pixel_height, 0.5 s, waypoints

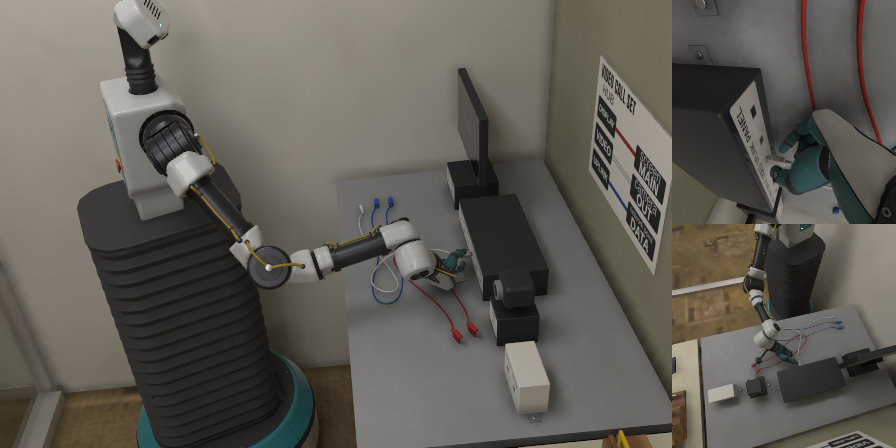R 193 1147 1454, 60 6 80, -6 100 -4, 9, tips 15 30 124, 15 65 126, 7 43 71, -10 40 63, -21 38 58. Base. Camera 1192, -6 57 82, 100 10 0

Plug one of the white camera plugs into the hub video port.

R450256075483500499500t500500500i500499500m500500503r500500502l500501502 B500500500
